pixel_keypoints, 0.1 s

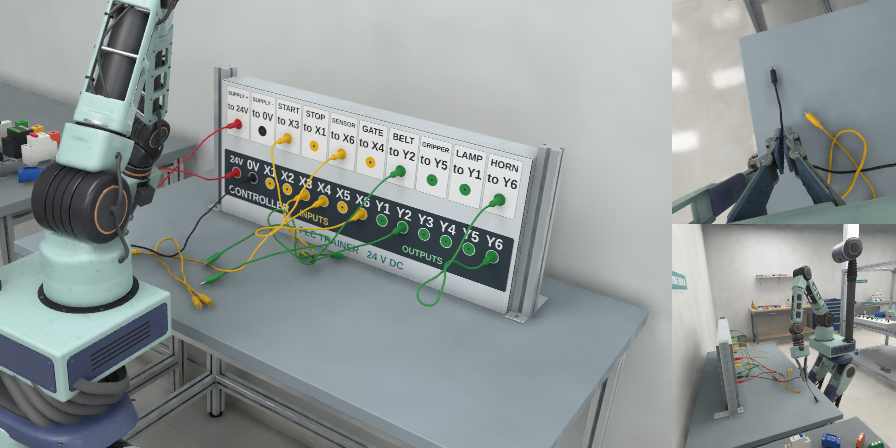R -456 31 1654, -36 75 55, 55 -31 78, 2. Base. Camera 796, 6 -91 -41

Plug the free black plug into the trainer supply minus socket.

R296472502281539503287536500 B500500500
